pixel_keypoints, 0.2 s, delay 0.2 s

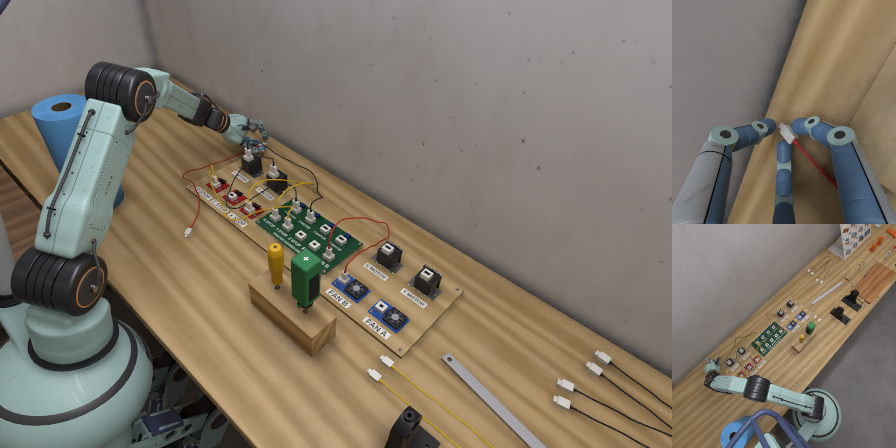R -238 -259 1425, 58 21 78, -58 78 23, 22, tips 0 -19 147, 16 9 147, -17 10 146. Base. Camera 1679, 4 -73 -69

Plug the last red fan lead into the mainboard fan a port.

R396356500427370501422383499t500506499i496498500m503498500 B500500500
